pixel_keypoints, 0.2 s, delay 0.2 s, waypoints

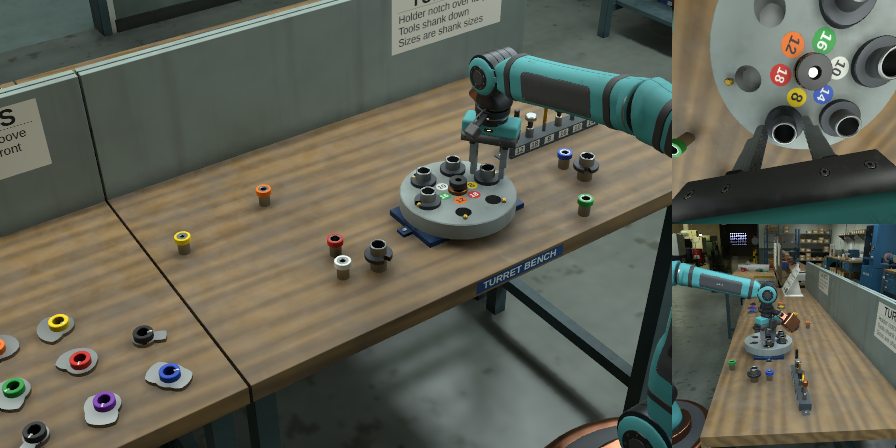R 314 -113 1890, 3 81 59, -93 -19 31, 48. Base. Camera 1102, -3 -81 -59

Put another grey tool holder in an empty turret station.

R662303484674386485641377485 B500500500
